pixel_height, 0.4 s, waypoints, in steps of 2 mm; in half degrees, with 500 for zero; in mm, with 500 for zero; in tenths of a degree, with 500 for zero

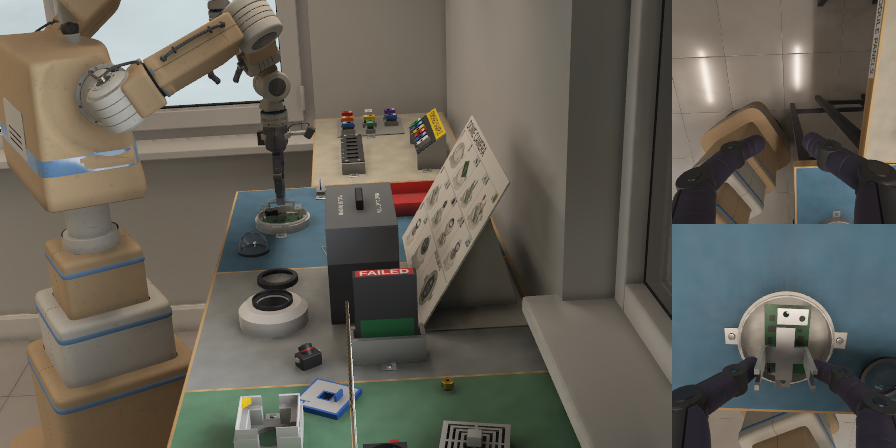R -165 678 1973, 0 100 0, 1 0 -100, 39, tips 0 -27 145, 0 29 146. L -320 521 2428, 0 100 0, 100 0 1, 32, tips 0 24 146, 0 -24 147. Base. Camera 1526, -2 36 93, 100 6 0

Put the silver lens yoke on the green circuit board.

R279187423500500500485t500522492i500467487 L225077502500500500501t500501500i500500500 B500500500
